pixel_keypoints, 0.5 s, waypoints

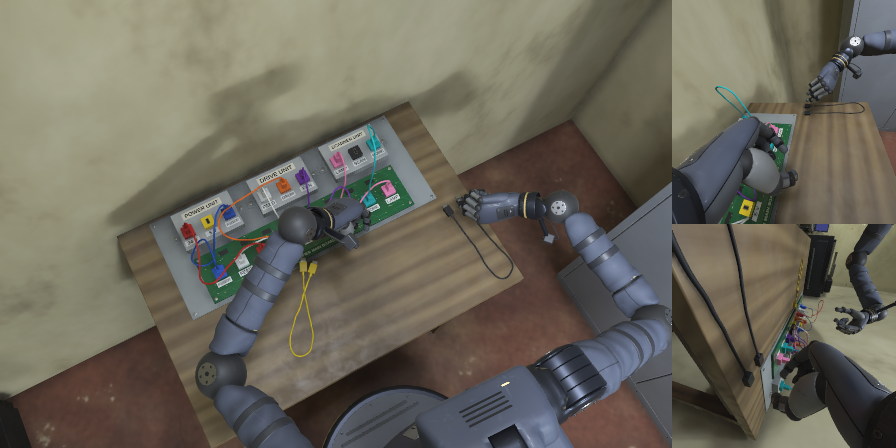R 317 -64 1554, -47 -45 75, -84 49 -23, 14, tips 15 26 124, 15 67 125, 6 43 74, -10 40 66, -21 39 59. L 53 23 1391, 31 51 80, -51 80 -31, 16, tips 15 -25 125, 15 -68 125, 7 -43 74, -10 -40 66, -21 -39 60. Base. Camera 1489, 3 -35 -94

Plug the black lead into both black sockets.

R660504534634464532621477532t500500500i500500500m500500500r500500500l500500499 L508473498521527499528509497t500500500i500500500m500500500r500500500l500500500 B500500500
